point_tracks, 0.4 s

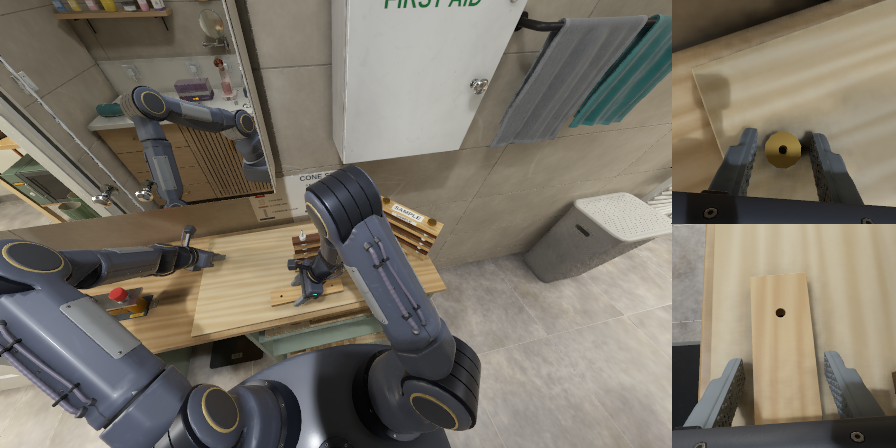R -132 228 741, -56 63 54, -22 -74 63, 62. L -446 119 834, 16 11 98, 96 21 -18, 41. Base. Camera 742, 0 -65 -76
0: (313.7, 273.8, 0.676)
1: (296.5, 304.1, 0.715)
2: (293.9, 280.8, 0.766)
10: (189.6, 256.1, 0.716)
11: (222.3, 256.8, 0.829)
12: (208.1, 253.0, 0.840)
base: (0.000, 0.000, 0.000)

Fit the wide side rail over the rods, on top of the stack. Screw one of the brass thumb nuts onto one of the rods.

0: (313.7, 273.7, 0.676)
1: (296.2, 300.4, 0.723)
2: (294.4, 283.7, 0.760)
10: (189.7, 255.9, 0.717)
11: (219.7, 255.9, 0.831)
12: (210.9, 253.5, 0.838)
